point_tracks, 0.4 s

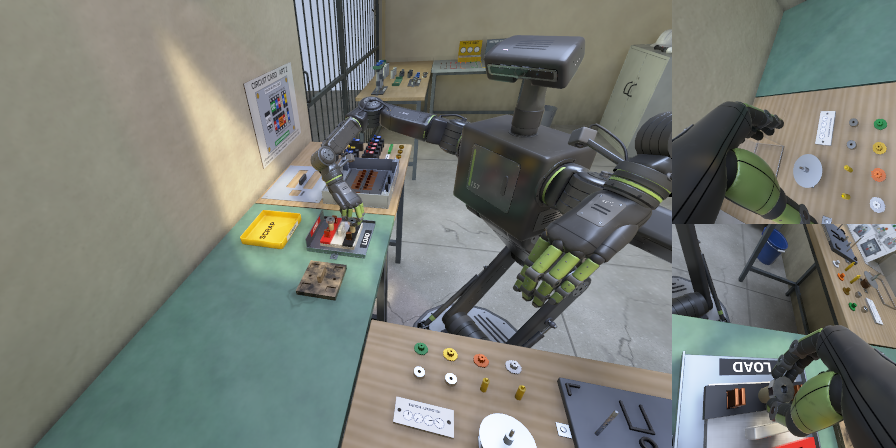R 55 -15 1066, 8 81 58, 67 39 -64, 21, tips 15 29 124, 24 64 125, 6 67 126, -10 41 57, -22 41 51. L 328 77 478, 9 81 58, 93 -28 25, 96, tips 15 12 123, 21 -106 124, 4 -106 125, -13 -107 122, -28 -104 102. Base. Camera 1537, -8 -81 -58
0: (349.5, 187.2, 0.996)
1: (347.0, 216.3, 1.079)
2: (355.6, 221.0, 1.052)
3: (0.015, 0.029, 0.124)
4: (0.024, 0.064, 0.125)
5: (0.006, 0.067, 0.126)
6: (-0.010, 0.041, 0.057)
7: (-0.022, 0.041, 0.051)
10: (581.8, 207.0, 0.408)
11: (581.1, 262.1, 0.492)
12: (522.6, 286.4, 0.464)
13: (0.015, 0.012, 0.123)
14: (0.021, -0.106, 0.124)
15: (0.004, -0.106, 0.125)
16: (-0.013, -0.107, 0.122)
17: (-0.028, -0.104, 0.102)
base: (0.000, 0.000, 0.000)

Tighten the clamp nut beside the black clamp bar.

0: (350.0, 186.8, 0.995)
1: (351.5, 215.9, 1.076)
2: (351.6, 220.5, 1.054)
3: (0.017, 0.044, 0.120)
4: (0.022, 0.057, 0.123)
5: (0.006, 0.058, 0.122)
6: (-0.010, 0.042, 0.056)
7: (-0.021, 0.041, 0.051)
10: (582.1, 206.5, 0.408)
11: (581.3, 261.8, 0.492)
12: (522.8, 286.0, 0.463)
